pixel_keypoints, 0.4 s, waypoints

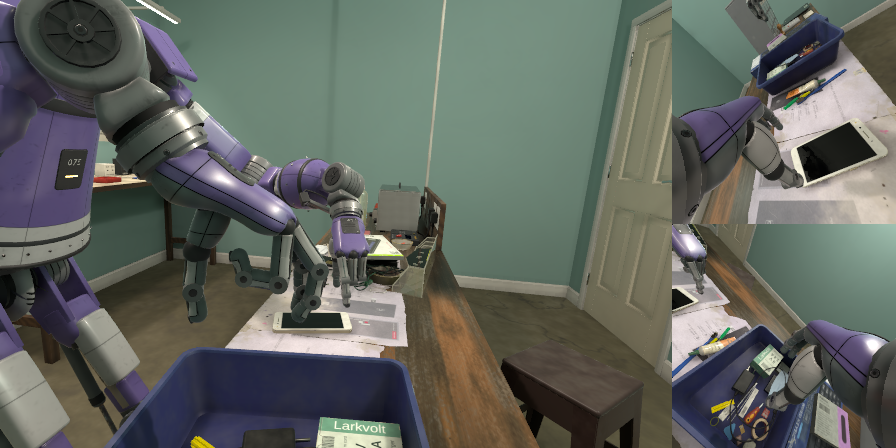R -77 72 319, -5 98 20, 98 1 19, 72, tips 15 3 125, 24 91 126, 7 90 125, -10 40 66. L 11 124 675, -4 98 18, -18 -18 97, 54, tips 15 0 124, 15 -94 126, 6 -43 74, -10 -40 66. Base. Camera 329, 5 -98 -20

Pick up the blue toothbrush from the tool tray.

R413417499362622501462616498t500500500i500500500m500500500r500500500 L505483442496575425509588466t501481482i501520482m500500499r500500500 B500500500
